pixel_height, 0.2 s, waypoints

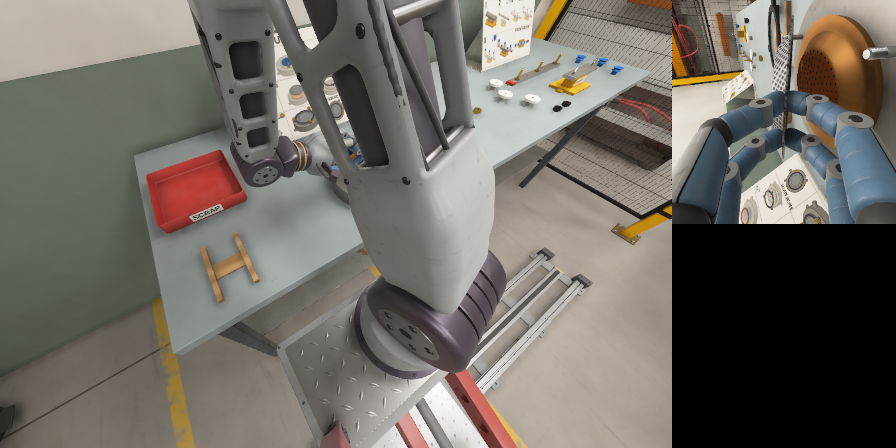R 46 356 472, 76 34 55, -29 94 -19, 0, tips 19 -3 146, 18 7 146, -18 5 146, -18 -6 145. Base. Camera 490, 0 82 57, 100 0 0

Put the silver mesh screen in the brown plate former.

R353152131t499522487i500468480m500468478r500531480 B500500500
